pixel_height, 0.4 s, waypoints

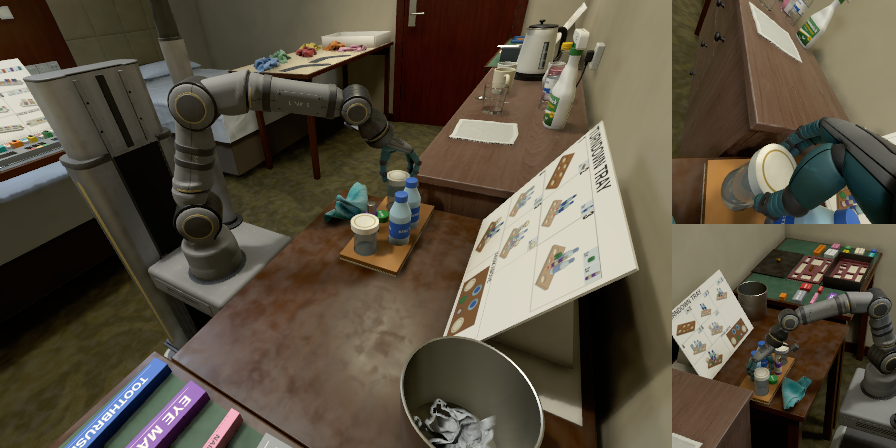R 126 375 718, 0 100 1, 96 0 27, 53, tips 13 8 104, 18 74 106, 4 74 105. Base. Camera 481, -4 58 81, 100 7 0

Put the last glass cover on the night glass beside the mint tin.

R396179094499500500485t501510499i500493500m500497499 B500500500
